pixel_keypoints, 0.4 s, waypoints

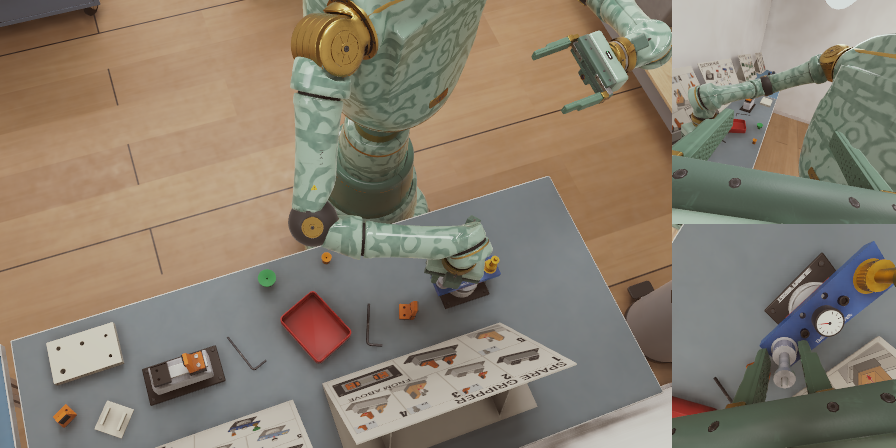R 234 119 1403, -5 39 92, 98 20 -3, 33. L 407 -267 1217, -93 36 -13, -38 -89 26, 110. Base. Camera 2288, 5 -39 -92

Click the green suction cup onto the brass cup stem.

R620551495594575496621584496 L771254500 B500500500
